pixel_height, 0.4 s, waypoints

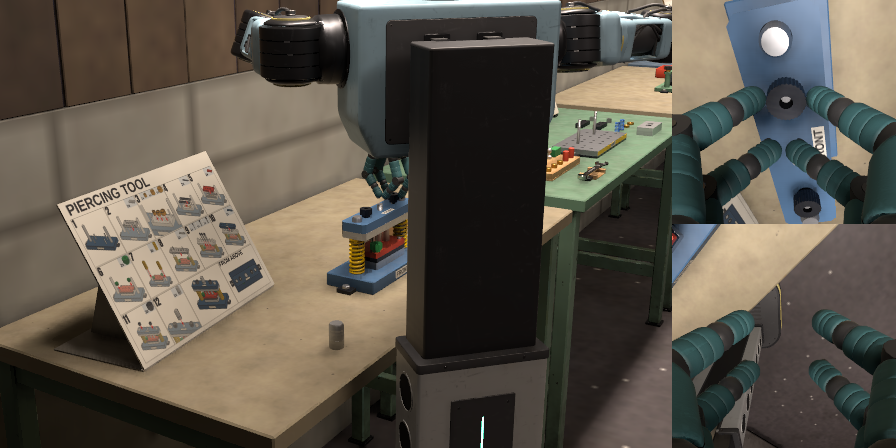R 317 367 1795, 0 100 0, 97 0 25, 34, tips 19 -25 131, 19 25 131, -19 25 131, -19 -25 131. L 104 501 1809, 0 100 0, 73 0 -68, 23, tips 19 21 130, 19 -19 130, -19 -9 127, -19 9 127. Base. Camera 665, 0 30 95, 100 1 0

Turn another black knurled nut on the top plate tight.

R493128298500500500501t500500500i500500500m500500500r500500500 L395192163500377501498t500499500i500501500m500501500r500499500 B500500500
